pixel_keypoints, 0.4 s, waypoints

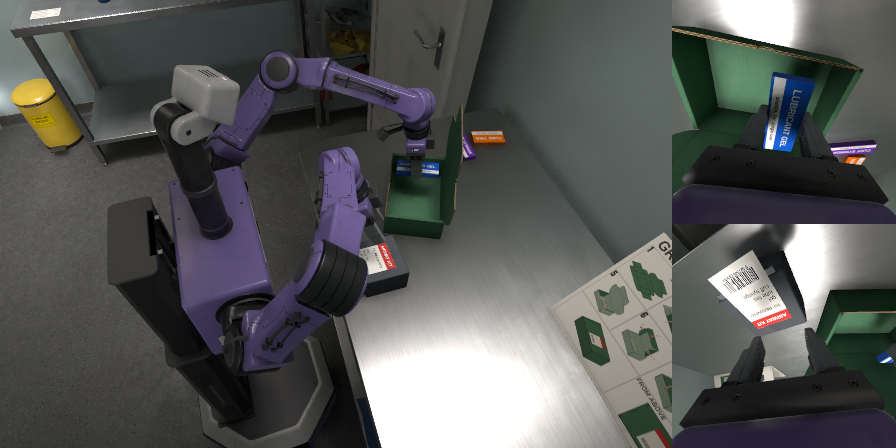R 99 10 1045, 44 60 66, 1 -74 67, 57. L 225 -158 1218, 16 62 77, 16 -78 60, 44. Base. Camera 1891, -2 -61 -80

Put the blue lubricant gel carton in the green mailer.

R519456500 L581377521582415518581436522 B500500500
